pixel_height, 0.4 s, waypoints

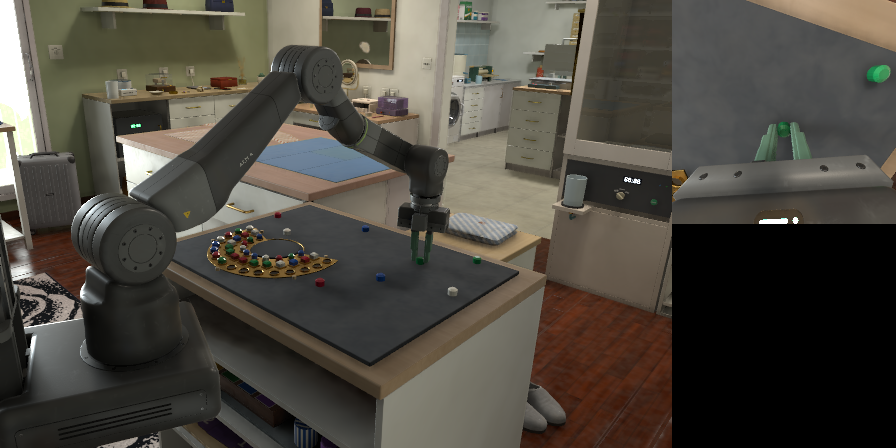R 208 504 1216, 0 100 0, 92 0 -39, 18. Base. Camera 533, 1 33 94, 100 -2 0

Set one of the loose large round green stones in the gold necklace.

R404244057500500500482 B500500500
